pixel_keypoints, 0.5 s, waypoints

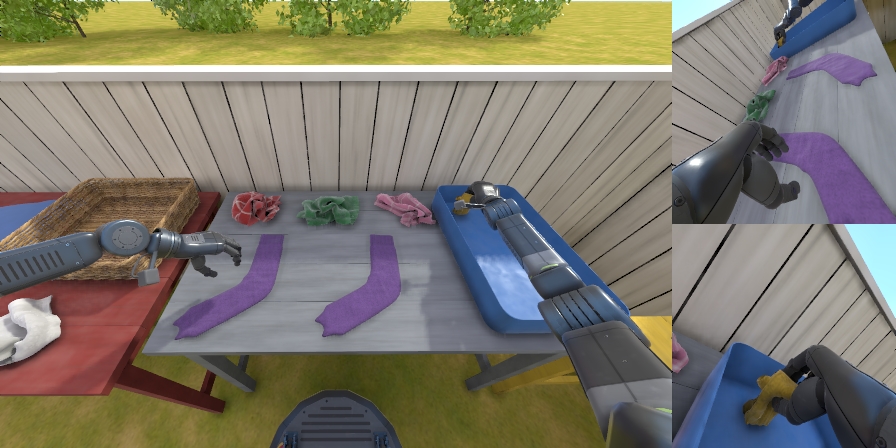R 481 -89 814, 13 20 97, 21 -96 17, 13, tips 15 30 124, 21 58 126, 4 58 126, -12 51 122, -27 53 109. L -295 114 594, 7 66 75, -81 48 -34, 45, tips 15 -17 124, 21 -76 125, 4 -77 126, -12 -77 121, -28 -80 109. Base. Head 0 43. Camera 1386, 0 -70 -71

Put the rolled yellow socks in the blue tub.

R646460496629480498630472495t501503499i500498499m500499499r500500500l500500500 L364522499375575497401552501t500500500i500500500m500500500r500500500l500500500 B500500500
